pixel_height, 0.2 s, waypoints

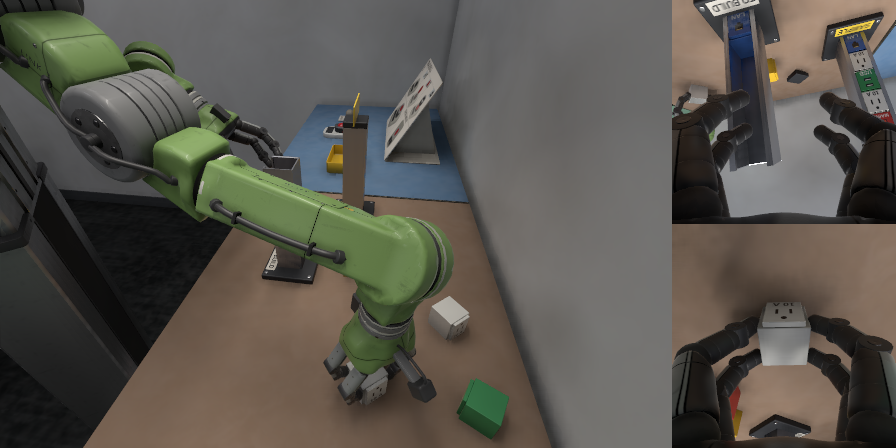R 43 454 245, -7 99 10, -86 0 -52, 41, tips 18 -28 146, 18 29 146, -18 28 146, -18 -28 146. L -147 287 569, 72 69 -12, 31 -17 93, 64, tips 18 40 147, 18 -40 147, -18 -40 147, -18 40 147. Base. Camera 492, 0 60 80, 100 1 0

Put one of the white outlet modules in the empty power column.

R366371037500500500482t500528489i500461483m500461484r500539483 L262168205500500500501t500501500i500500500m500500500r500500500 B500500500
